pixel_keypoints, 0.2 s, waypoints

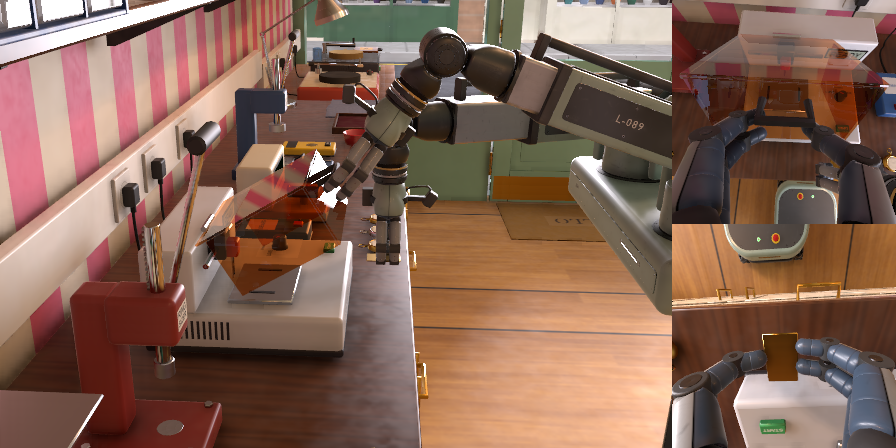R 91 63 1323, 0 94 35, -6 35 -93, 28, tips 0 -26 130, 12 19 131, -12 19 131. L 5 -65 1132, -60 73 31, 7 -35 94, 39, tips 0 28 145, 12 -29 147, -12 -27 147. Camera 582, 0 -94 -35

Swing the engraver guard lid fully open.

R553414486551507482551517492t500509496i500492497m500492497 L521266475465343471460355473t500500500i500503499m500500500
